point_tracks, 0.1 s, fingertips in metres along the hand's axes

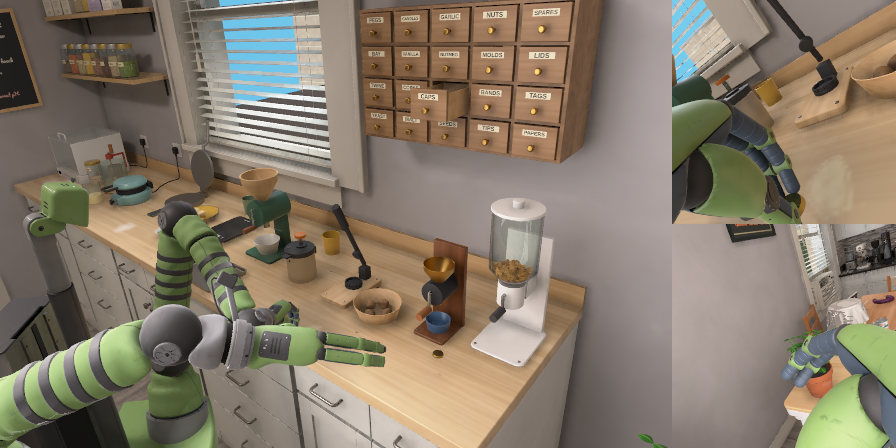R 5 189 742, 57 28 78, 81 -2 -59, 118, tips 15 -28 141, 23 110 144, 6 110 144. L -130 310 1388, 18 66 73, -22 75 -62, 29, tips 15 -20 147, 23 -64 143, 6 -64 144. Camera 888, -7 -91 -41
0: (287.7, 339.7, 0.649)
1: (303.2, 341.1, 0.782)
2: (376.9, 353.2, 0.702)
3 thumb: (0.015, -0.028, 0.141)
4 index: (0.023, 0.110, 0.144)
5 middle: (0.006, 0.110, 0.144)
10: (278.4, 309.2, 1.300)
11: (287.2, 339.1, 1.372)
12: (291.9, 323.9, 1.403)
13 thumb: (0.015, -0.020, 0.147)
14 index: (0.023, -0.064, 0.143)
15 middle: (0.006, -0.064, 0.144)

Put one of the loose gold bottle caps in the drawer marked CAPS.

0: (287.6, 339.6, 0.649)
1: (303.2, 341.1, 0.782)
2: (376.9, 353.2, 0.702)
10: (285.7, 298.3, 1.311)
11: (294.7, 326.2, 1.388)
12: (297.9, 315.8, 1.410)
13 thumb: (0.015, -0.023, 0.147)
14 index: (0.023, -0.063, 0.143)
15 middle: (0.006, -0.063, 0.143)
